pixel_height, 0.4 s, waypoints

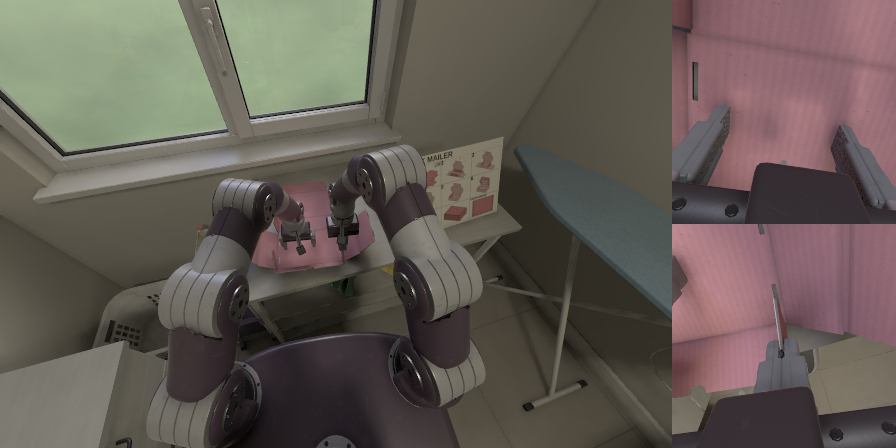R 21 671 441, 2 100 -9, 99 -1 14, 3. L -136 741 493, -2 99 14, 99 0 12, 93. Base. Camera 758, 0 78 62, 100 0 0

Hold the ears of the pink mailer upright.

R339241054502502501515 L299245009499501500501 B500500500
